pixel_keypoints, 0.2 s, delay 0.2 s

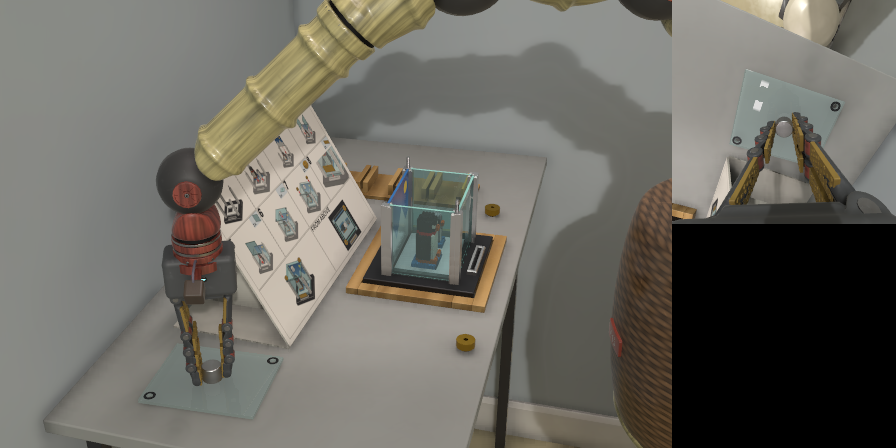R -172 192 1274, 3 88 47, -99 8 -8, 26. Base. Camera 794, -3 -88 -47

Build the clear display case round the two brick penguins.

R360503463383620464354624465 B500500500
